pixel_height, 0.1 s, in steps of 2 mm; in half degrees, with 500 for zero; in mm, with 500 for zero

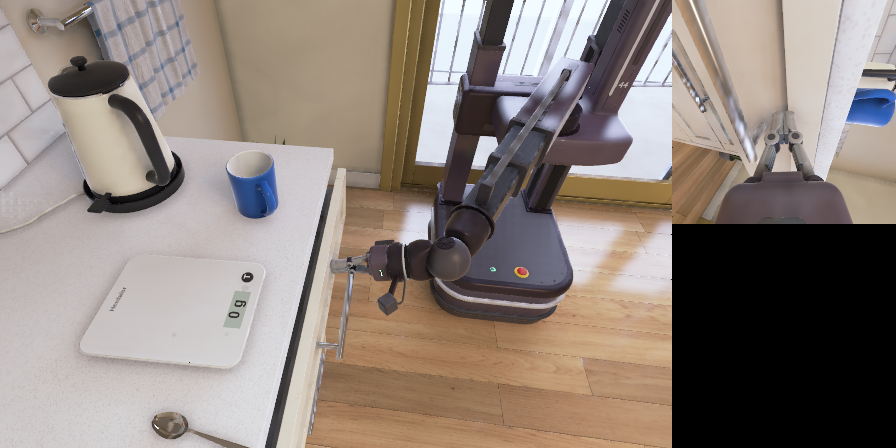R -4 577 462, -96 26 13, -26 -96 5, 0. Camera 1415, -1 71 70, 100 1 0

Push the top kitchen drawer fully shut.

R316264419500500500501
